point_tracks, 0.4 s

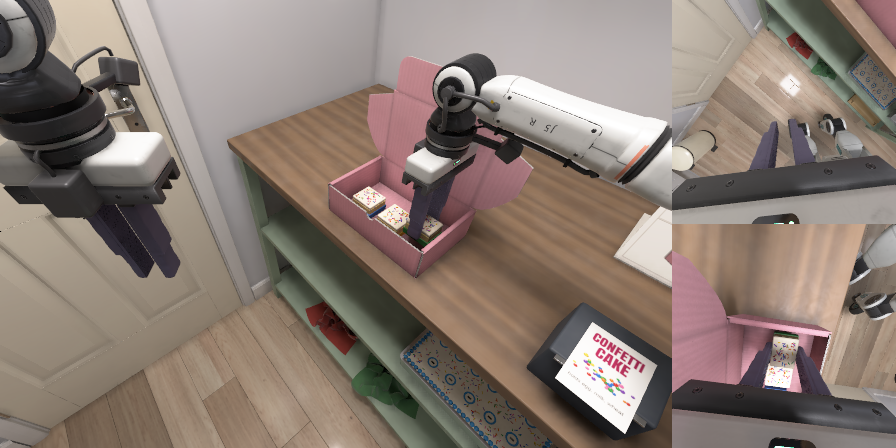R 165 0 584, 0 70 71, -75 47 -46, 43. L -219 49 378, 0 70 72, 100 0 0, 22. Base. Head 0 46. Camera 1343, 0 -70 -72
0: (437.6, 171.0, 0.499)
1: (432.7, 215.5, 0.599)
2: (411.9, 231.3, 0.570)
10: (102.6, 186.1, 0.292)
11: (172.5, 263.3, 0.378)
12: (138.4, 263.2, 0.378)
base: (0.000, 0.000, 0.000)
head: (0.000, 0.801)

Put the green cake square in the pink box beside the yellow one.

0: (433.2, 187.0, 0.521)
1: (433.6, 223.6, 0.629)
2: (404.0, 246.6, 0.586)
10: (102.1, 186.2, 0.291)
11: (172.3, 263.4, 0.377)
12: (138.1, 263.4, 0.377)
